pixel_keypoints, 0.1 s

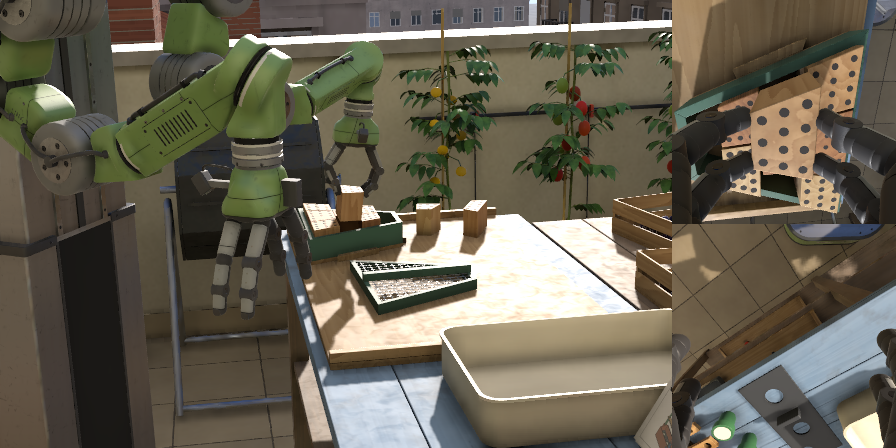R -86 74 1173, 3 96 27, 42 -26 87, 126, tips 18 -74 147, 18 74 147, -18 74 147, -18 -74 147. L 31 -74 2000, -9 97 25, -99 -5 -14, 41, tips 18 28 146, 18 -29 146, -18 -29 146, -18 29 146. Base. Camera 613, -3 -96 -27

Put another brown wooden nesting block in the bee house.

R423446500 L521362501504447501525449500t500482494i500525492m500524493r500475492 B500500500
